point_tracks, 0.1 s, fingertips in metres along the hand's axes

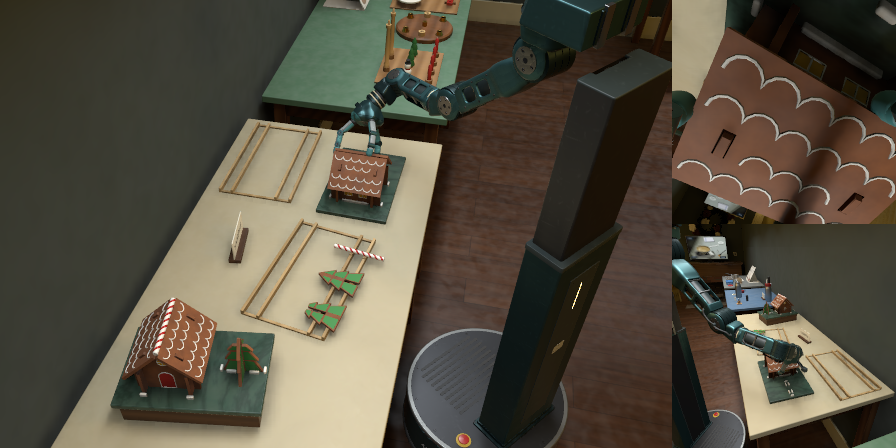R 73 -208 1952, -19 98 -6, 96 18 -20, 128, tips 0 -73 153, 63 36 153, -62 36 153. Base. Camera 1284, 0 -74 -68
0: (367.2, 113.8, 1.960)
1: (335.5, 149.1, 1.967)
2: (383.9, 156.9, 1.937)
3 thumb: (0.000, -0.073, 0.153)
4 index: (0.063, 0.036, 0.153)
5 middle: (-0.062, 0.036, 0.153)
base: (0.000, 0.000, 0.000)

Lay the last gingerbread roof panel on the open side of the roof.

0: (367.2, 113.8, 1.959)
1: (335.1, 149.1, 1.967)
2: (384.2, 157.0, 1.937)
4 index: (0.064, 0.037, 0.153)
5 middle: (-0.063, 0.037, 0.153)
base: (0.000, 0.000, 0.001)
